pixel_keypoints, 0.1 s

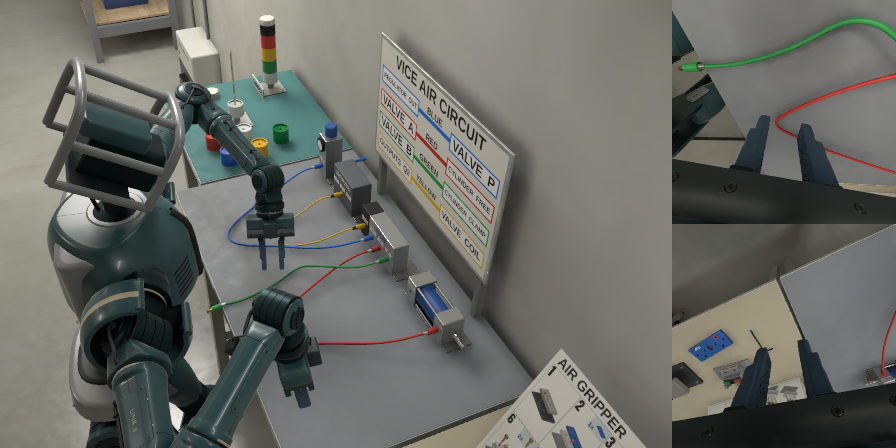R -58 280 1157, 13 73 67, -22 -64 74, 30. L -151 97 1657, 3 96 26, 100 -5 6, 30. Base. Camera 1269, 1 -76 -65

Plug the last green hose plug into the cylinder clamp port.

R452683500 L424493494430567491410562499
